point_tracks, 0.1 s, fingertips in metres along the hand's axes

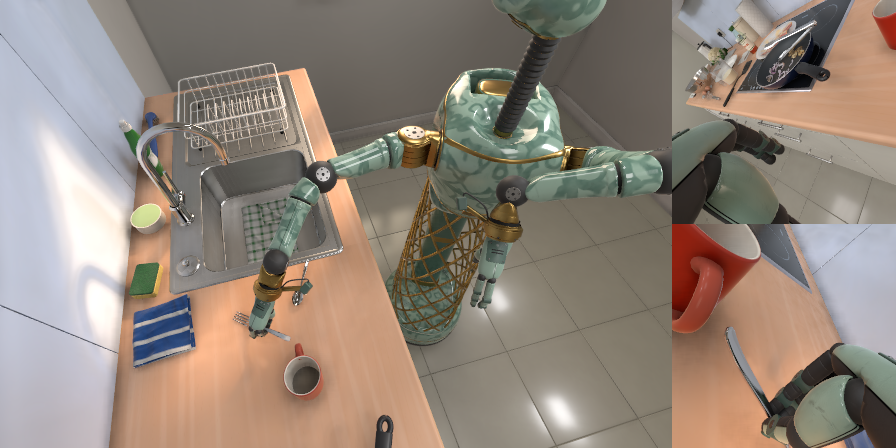R -171 257 824, -3 57 82, -49 71 -51, 2, tips 11 31 104, 15 46 106, 4 45 104. L 290 117 694, 5 56 83, 21 -82 53, 81, tips 13 10 103, 18 -89 104, 3 -89 105. Camera 1771, -4 -56 -83
0: (257.1, 310.0, 0.726)
1: (267.7, 324.0, 0.830)
2: (262.4, 331.7, 0.819)
3 thumb: (0.011, 0.031, 0.104)
4 index: (0.015, 0.046, 0.106)
5 middle: (0.004, 0.045, 0.104)
10: (495.9, 251.3, 0.595)
11: (475.2, 258.2, 0.721)
12: (475.6, 302.5, 0.668)
13 thumb: (0.013, 0.010, 0.103)
14 index: (0.018, -0.089, 0.104)
15 middle: (0.003, -0.089, 0.105)

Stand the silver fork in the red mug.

0: (253.4, 305.8, 0.722)
1: (267.7, 323.0, 0.822)
2: (262.6, 330.0, 0.811)
3 thumb: (0.014, 0.052, 0.096)
4 index: (0.016, 0.031, 0.099)
5 middle: (0.004, 0.041, 0.102)
10: (495.9, 251.1, 0.595)
11: (475.3, 258.1, 0.721)
12: (475.7, 302.4, 0.668)
